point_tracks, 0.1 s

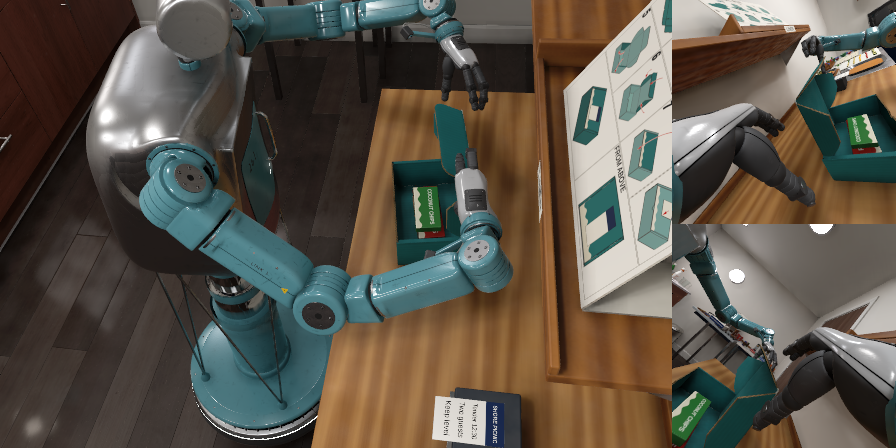R 231 -66 1176, 10 -12 99, -4 -99 -12, 96, tips 15 -9 124, 21 101 126, 4 104 126. L 276 -274 1436, 6 91 40, -48 -32 82, 96, tips 15 9 124, 21 -103 125, 5 -103 125. Base. Camera 1977, -10 -65 -76
0: (469.1, 191.5, 1.058)
1: (462.9, 218.3, 1.183)
2: (462.1, 154.4, 1.169)
3: (0.015, -0.009, 0.124)
4: (0.021, 0.101, 0.126)
5: (0.004, 0.104, 0.126)
10: (460.4, 43.4, 1.388)
11: (443.6, 94.7, 1.483)
12: (477.0, 103.6, 1.388)
13: (0.015, 0.009, 0.124)
14: (0.021, -0.103, 0.125)
15: (0.005, -0.103, 0.125)
base: (0.000, 0.000, 0.000)

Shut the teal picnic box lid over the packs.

0: (470.0, 189.8, 1.073)
1: (463.8, 216.3, 1.198)
2: (462.1, 153.2, 1.184)
4: (0.022, 0.104, 0.125)
10: (463.9, 54.7, 1.358)
11: (446.9, 107.8, 1.450)
12: (478.2, 116.2, 1.350)
